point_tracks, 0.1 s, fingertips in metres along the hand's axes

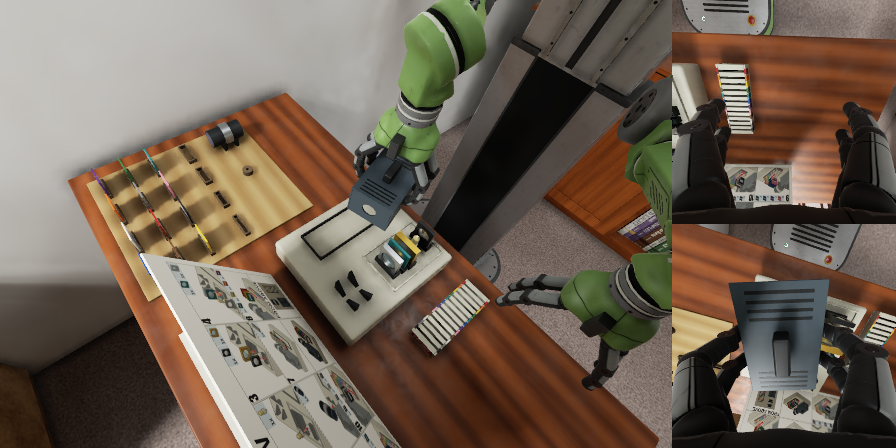R 97 -80 591, -10 50 86, 82 53 -21, 79, tips 18 -50 147, 18 45 147, -18 46 147, -18 -49 146. L 319 160 491, -8 54 84, 63 68 -38, 126, tips 18 74 147, 18 -74 147, -18 -74 147, -18 74 147. Base. Camera 623, 8 -54 -83
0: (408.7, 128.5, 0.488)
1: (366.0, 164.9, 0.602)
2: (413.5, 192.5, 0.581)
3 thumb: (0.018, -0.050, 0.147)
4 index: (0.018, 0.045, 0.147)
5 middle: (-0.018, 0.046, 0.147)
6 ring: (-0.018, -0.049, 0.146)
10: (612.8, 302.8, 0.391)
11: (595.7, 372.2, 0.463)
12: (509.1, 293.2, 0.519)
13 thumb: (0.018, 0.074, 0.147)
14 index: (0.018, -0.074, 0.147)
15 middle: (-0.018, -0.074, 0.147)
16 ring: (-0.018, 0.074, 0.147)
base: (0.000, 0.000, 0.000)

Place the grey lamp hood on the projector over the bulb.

0: (433.5, 146.7, 0.456)
1: (389.9, 181.5, 0.571)
2: (429.0, 211.3, 0.547)
3 thumb: (0.018, -0.043, 0.147)
4 index: (0.018, 0.029, 0.146)
5 middle: (-0.018, 0.030, 0.146)
6 ring: (-0.018, -0.030, 0.145)
10: (613.0, 302.9, 0.391)
11: (595.7, 372.3, 0.463)
12: (509.1, 293.2, 0.519)
